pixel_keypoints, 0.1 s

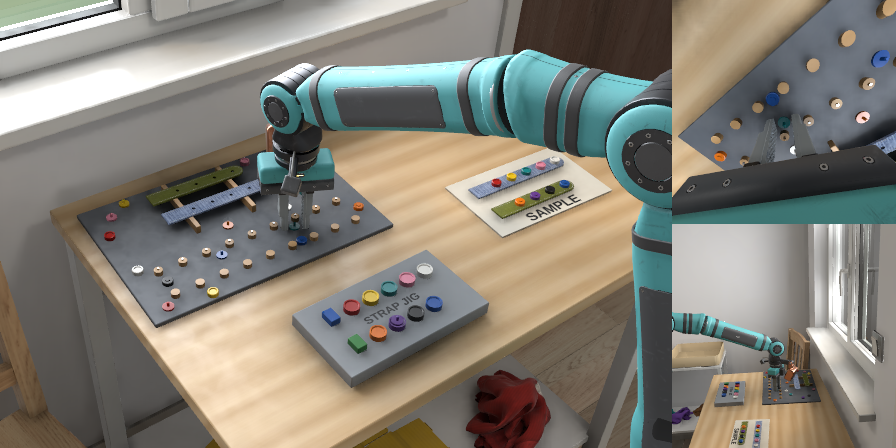R -65 -6 1406, -5 76 64, -98 8 -17, 22. Base. Camera 923, 4 -77 -64

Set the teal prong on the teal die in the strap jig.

R459403501471493501445497501 B500500500
